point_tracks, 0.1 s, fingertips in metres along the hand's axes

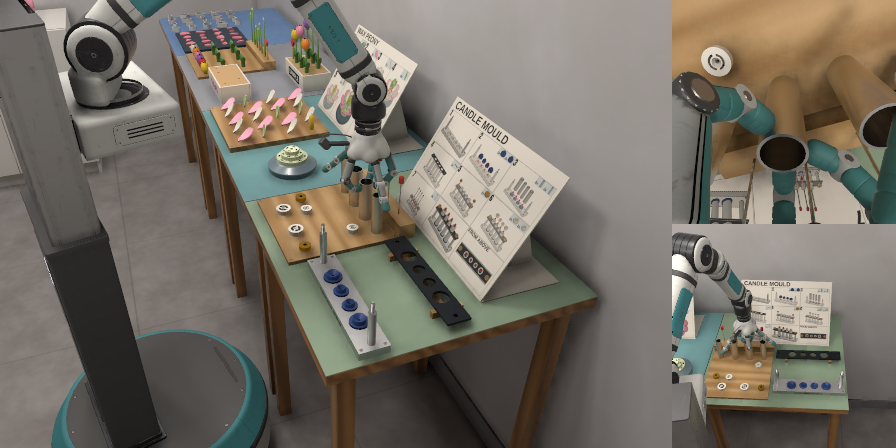R 72 -87 1399, 1 83 56, 79 -34 50, 30, tips 0 -24 133, 113 -37 129, 13 18 133, -14 19 133, -111 -36 131. Camera 799, 0 -83 -56
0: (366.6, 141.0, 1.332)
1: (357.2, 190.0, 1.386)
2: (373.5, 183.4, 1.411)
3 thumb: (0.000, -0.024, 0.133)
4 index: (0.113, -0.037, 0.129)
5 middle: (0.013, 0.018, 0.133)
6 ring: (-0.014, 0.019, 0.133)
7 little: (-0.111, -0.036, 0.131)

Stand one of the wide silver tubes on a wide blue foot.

0: (366.6, 141.3, 1.332)
1: (359.7, 189.2, 1.391)
2: (370.8, 184.7, 1.408)
3 thumb: (0.000, -0.018, 0.129)
4 index: (0.107, -0.035, 0.135)
5 middle: (0.011, 0.015, 0.130)
6 ring: (-0.011, 0.015, 0.130)
7 little: (-0.106, -0.035, 0.135)
